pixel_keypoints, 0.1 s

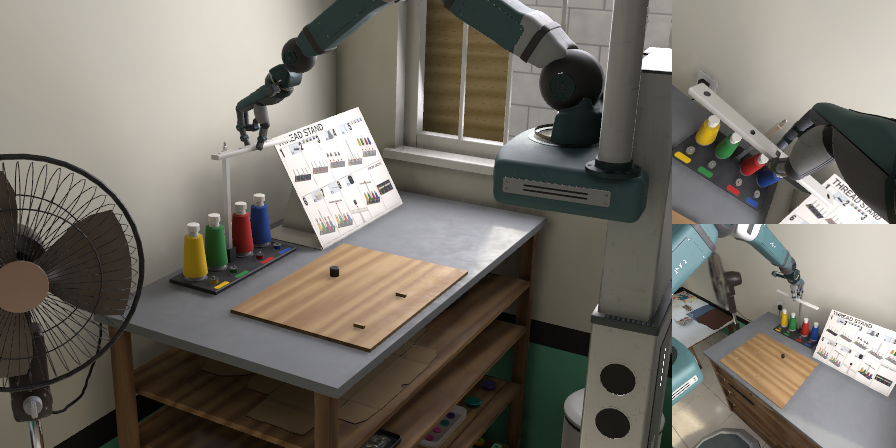R -187 -182 2085, -3 94 34, -84 -21 50, 9, tips 15 29 125, 15 61 125, 7 44 70. Base. Camera 846, 0 -94 -34

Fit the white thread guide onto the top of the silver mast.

R397279504401359505394357503t501505499i500496499m500500500 B500500500
